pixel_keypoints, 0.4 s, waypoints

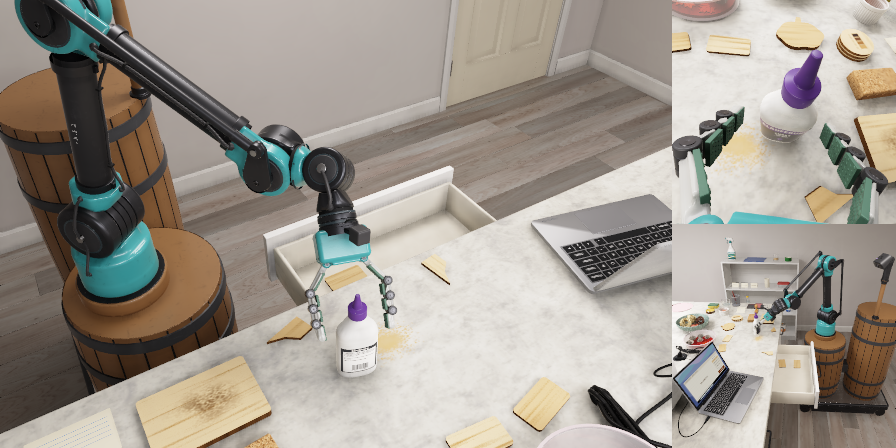R 31 167 934, 17 98 -6, -97 15 -16, 98. Camera 969, -1 -76 -65

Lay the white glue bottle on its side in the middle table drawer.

R507556498552658497486677500
